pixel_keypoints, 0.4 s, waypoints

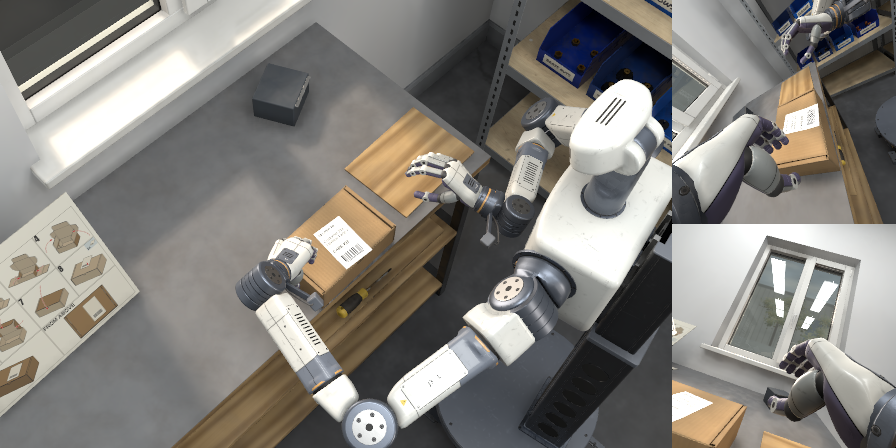R 174 -89 1845, -87 -1 50, -31 -76 -57, 45, tips 15 17 124, 21 77 126, 4 77 125, -12 77 122, -27 79 109. L -70 99 1767, 6 35 93, -41 86 -30, 46, tips 15 -16 125, 21 -77 126, 4 -77 125, -13 -77 122, -28 -79 110. Base. Camera 2538, 1 -49 -87

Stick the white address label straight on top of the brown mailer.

R630437500582457501575418499t500500500i500500500m500500500r500500500l500500500 L456546497456591498468553497t500501500i500500500m500500499r500500500l500501500 B500500500
